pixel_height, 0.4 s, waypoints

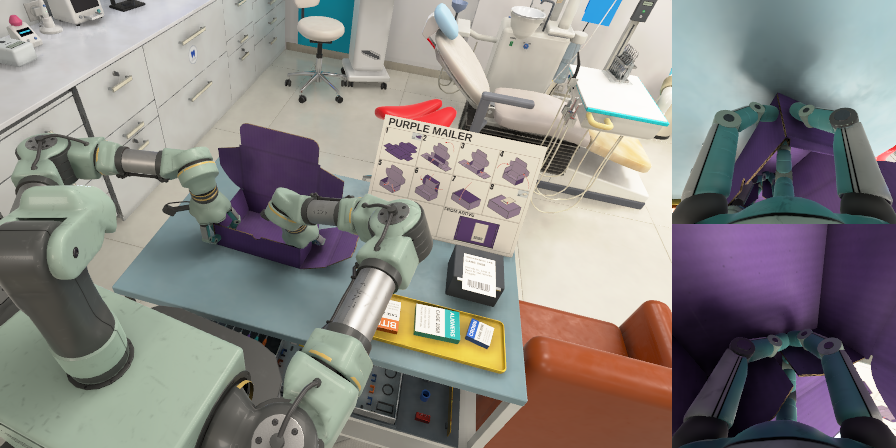R -6 795 758, 19 87 45, 75 -42 50, 1, tips 0 -1 143, 6 8 146, -7 13 145. L -230 768 745, 6 98 18, -69 -9 72, 16, tips 0 16 144, 11 -9 142, -15 -9 142. Base. Camera 809, 6 69 72, 100 -9 0

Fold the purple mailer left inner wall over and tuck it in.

R308246000497501500499t500505498i489490493m510487494 L216234035501500501484t500476485i480520483m517510490 B500500500
